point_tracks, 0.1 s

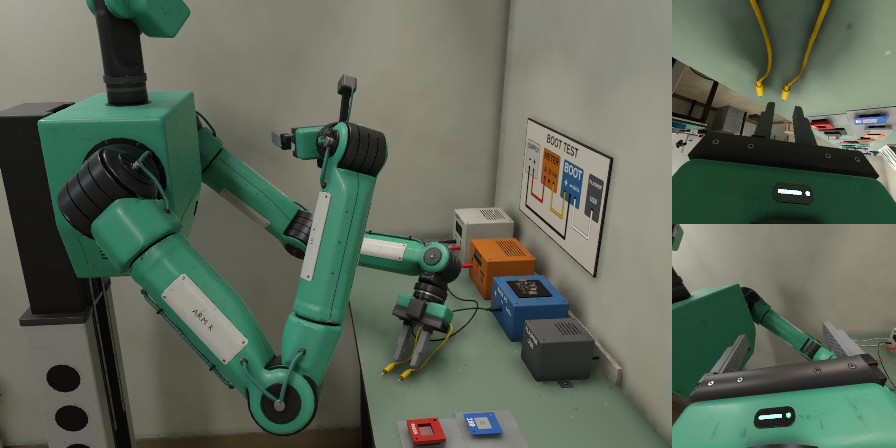R -47 -159 1047, -37 -25 89, 93 -14 35, 110. L 143 270 1193, -36 90 -23, 80 17 -58, 28. Base. Camera 1530, -2 -94 -34
0: (333.2, 141.7, 0.940)
1: (272.8, 136.4, 1.025)
2: (342.2, 130.1, 1.070)
10: (425.7, 301.6, 1.220)
11: (416.6, 360.9, 1.179)
12: (396.1, 353.7, 1.206)
base: (0.000, 0.000, 0.000)

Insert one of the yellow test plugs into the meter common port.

0: (333.3, 141.6, 0.940)
1: (272.9, 136.5, 1.025)
2: (342.3, 130.1, 1.069)
10: (425.2, 308.2, 1.227)
11: (416.4, 367.4, 1.186)
12: (395.9, 360.2, 1.213)
